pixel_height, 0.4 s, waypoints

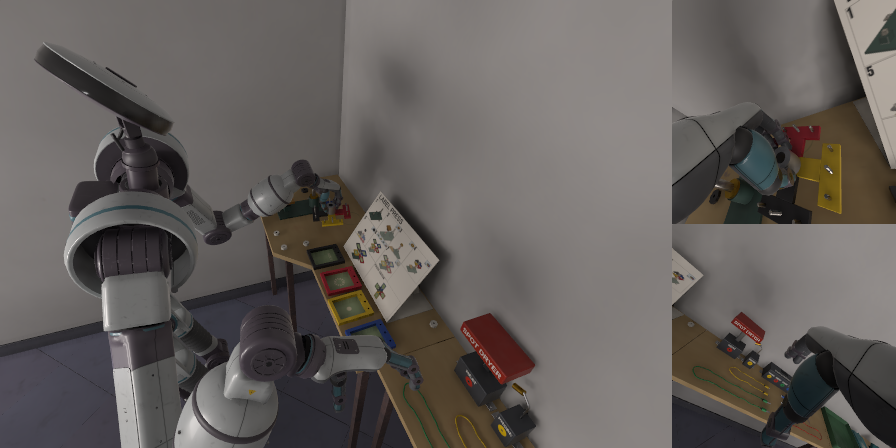R 92 633 307, 34 93 -15, 92 -30 24, 119, tips 21 -14 152, 30 130 154, 6 130 155. L 5 903 1268, 6 100 6, -75 8 -66, 28, tips 22 -32 153, 34 -82 155, 8 -81 154. Base. Camera 1019, 2 62 78, 100 -3 0

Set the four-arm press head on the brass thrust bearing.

R373389386t500500500i500500500m500500500 L332182216523544486485t503471491i498515495m500513495 B500500500
